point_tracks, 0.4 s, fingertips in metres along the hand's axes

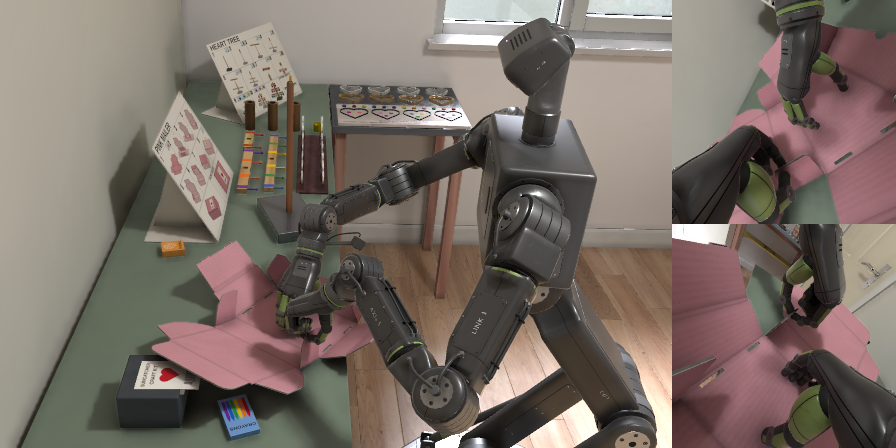R -70 209 1583, -4 88 48, -35 43 -83, 72, tips 15 3 125, 21 90 125, 4 90 125, -12 91 122, -27 89 109. L -60 237 1446, -13 93 35, 85 28 -44, 0, tips 18 -38 106, 19 -52 109, 7 -43 65, -10 -41 58, -21 -40 53. Base. Camera 1755, 4 -87 -49
0: (304.4, 272.1, 1.525)
1: (311.2, 307.3, 1.621)
2: (294.8, 330.1, 1.545)
3 thumb: (0.015, 0.003, 0.125)
4 index: (0.021, 0.090, 0.125)
5 middle: (0.004, 0.090, 0.125)
6 ring: (-0.012, 0.091, 0.122)
7 little: (-0.027, 0.089, 0.109)
10: (312.0, 287.7, 1.404)
11: (309.2, 343.3, 1.442)
12: (300.9, 339.8, 1.450)
13 thumb: (0.018, -0.038, 0.106)
14 index: (0.019, -0.052, 0.109)
15 middle: (0.007, -0.043, 0.065)
16 ring: (-0.010, -0.041, 0.058)
17 little: (-0.021, -0.040, 0.053)
base: (0.000, 0.000, 0.000)

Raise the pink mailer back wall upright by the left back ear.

0: (301.3, 269.7, 1.538)
1: (309.9, 306.7, 1.626)
2: (291.1, 324.5, 1.566)
3 thumb: (0.015, 0.009, 0.124)
4 index: (0.021, 0.087, 0.125)
5 middle: (0.004, 0.088, 0.125)
7 little: (-0.028, 0.092, 0.108)
10: (301.4, 282.5, 1.415)
11: (297.1, 337.5, 1.453)
12: (289.9, 333.3, 1.464)
13 thumb: (0.021, -0.060, 0.091)
14 index: (0.024, -0.031, 0.091)
15 middle: (0.007, -0.044, 0.063)
16 ring: (-0.011, -0.042, 0.056)
17 little: (-0.021, -0.041, 0.051)
